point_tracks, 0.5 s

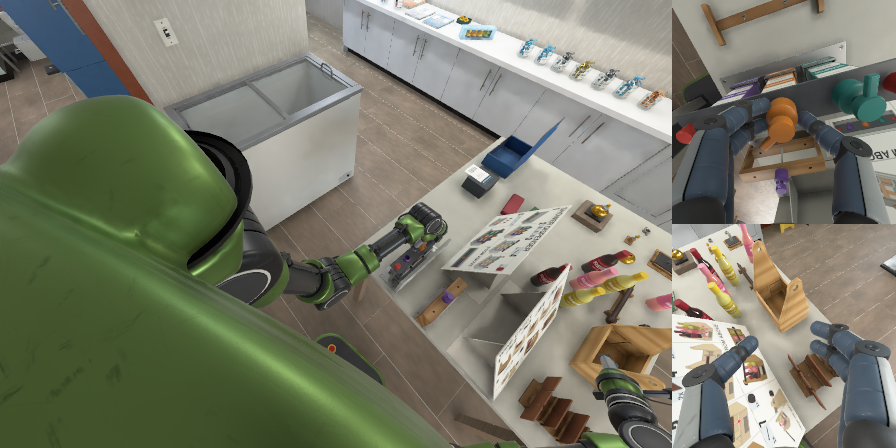R 688 381 588, 75 22 62, 16 85 -51, 57, tips 0 -38 146, 12 37 146, -12 36 146. L 324 80 923, 0 51 86, 95 -28 16, 28, tips 0 23 145, 12 -23 147, -12 -21 146. Base. Camera 1008, 0 -51 -86
0: (621.6, 392.7, 0.514)
1: (611.5, 364.1, 0.608)
2: (636.0, 402.2, 0.569)
3: (0.000, -0.038, 0.146)
4: (0.012, 0.037, 0.146)
5: (-0.012, 0.036, 0.146)
10: (432.2, 228.4, 0.821)
11: (427.1, 242.4, 0.927)
12: (415.7, 246.1, 0.920)
13: (0.000, 0.023, 0.145)
14: (0.012, -0.023, 0.147)
15: (-0.012, -0.021, 0.146)
base: (0.000, 0.000, 0.000)

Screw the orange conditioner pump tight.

0: (621.5, 392.8, 0.514)
1: (611.5, 364.1, 0.608)
2: (636.1, 402.4, 0.569)
5: (-0.012, 0.037, 0.146)
10: (432.0, 228.8, 0.820)
11: (424.5, 246.8, 0.919)
12: (417.8, 242.4, 0.928)
13: (0.000, 0.007, 0.140)
14: (0.012, -0.009, 0.143)
15: (-0.012, -0.010, 0.143)
